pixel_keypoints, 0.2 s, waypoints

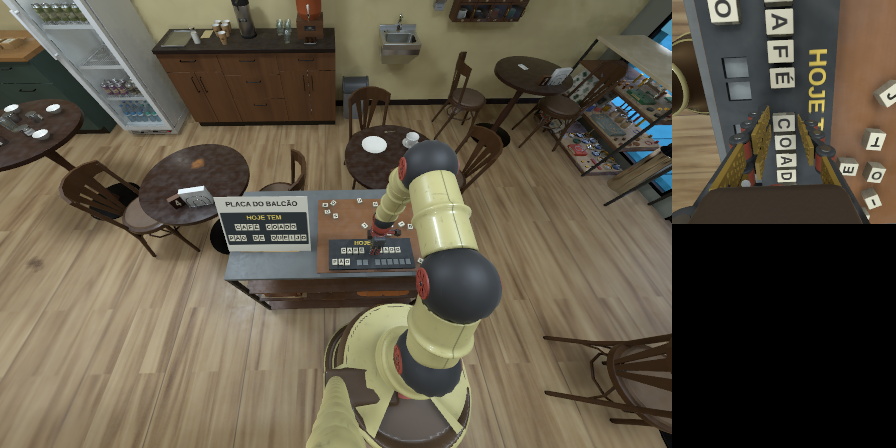R 183 118 1096, 0 50 87, -2 -87 50, 36. Base. Head -2 59. Camera 1068, 0 -51 -86

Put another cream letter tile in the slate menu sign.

R544517484541541485540526486 B500500500 E499500
